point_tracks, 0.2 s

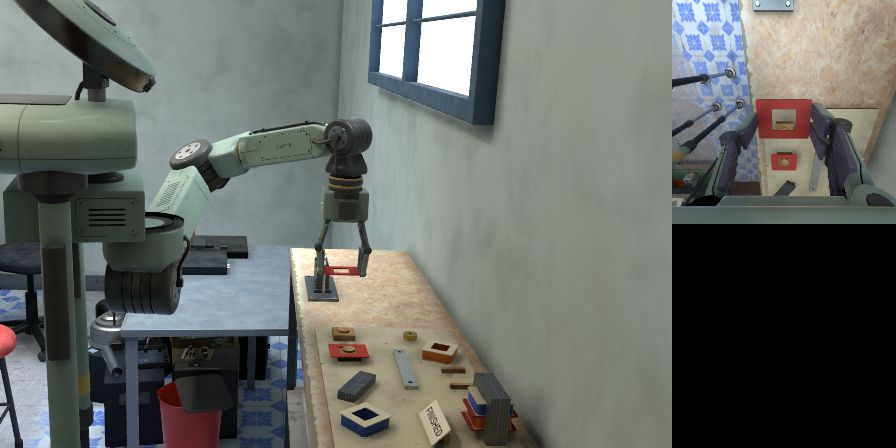R 11 79 1437, -5 97 23, 99 3 10, 65. Base. Camera 531, 5 -97 -23
0: (343.8, 202.7, 1.410)
1: (318.3, 263.9, 1.433)
2: (362.7, 264.9, 1.441)
base: (0.000, 0.000, 0.000)

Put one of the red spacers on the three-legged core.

0: (339.7, 190.2, 1.454)
1: (315.6, 249.7, 1.478)
2: (357.3, 250.8, 1.486)
